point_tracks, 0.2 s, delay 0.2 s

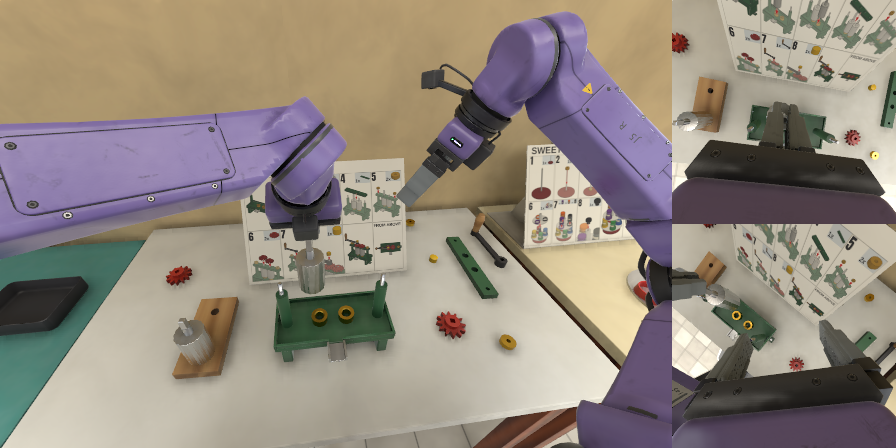R 143 -70 452, -38 56 74, 56 -50 66, 94. L -48 11 441, -5 39 92, 99 -7 9, 10. Base. Camera 539, 0 -80 -60
0: (470.8, 124.1, 0.364)
1: (405.4, 196.5, 0.414)
2: (428.5, 170.2, 0.490)
10: (302.2, 194.6, 0.331)
11: (315.4, 228.9, 0.442)
12: (297.7, 230.3, 0.440)
base: (0.000, 0.000, 0.000)

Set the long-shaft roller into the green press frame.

0: (471.0, 124.1, 0.362)
1: (405.4, 196.7, 0.413)
2: (428.5, 170.2, 0.489)
10: (313.1, 223.8, 0.313)
11: (320.9, 251.9, 0.424)
12: (308.6, 253.0, 0.422)
